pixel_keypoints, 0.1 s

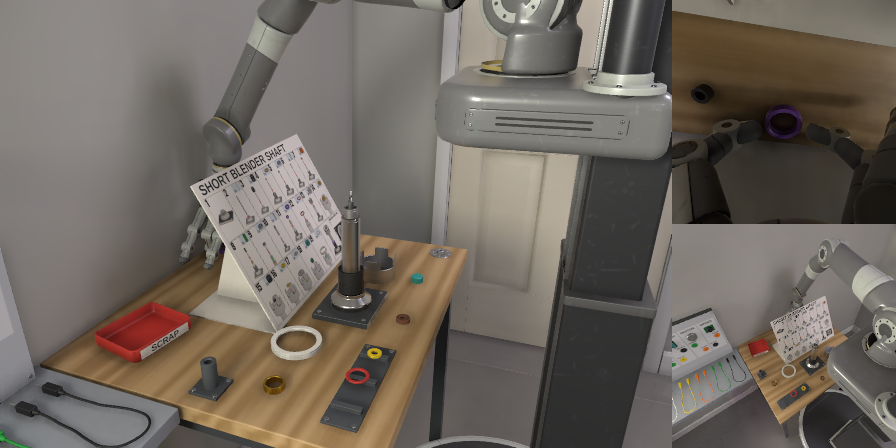R -274 48 1295, -12 91 41, -29 36 -89, 51, tips 0 -39 161, 30 125 157, 0 36 163, -30 125 157. Base. Camera 1326, -1 -93 -38

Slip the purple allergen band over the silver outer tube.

R388464501395522504379542499t500500500i500500500m500500500r500501499 B500500500
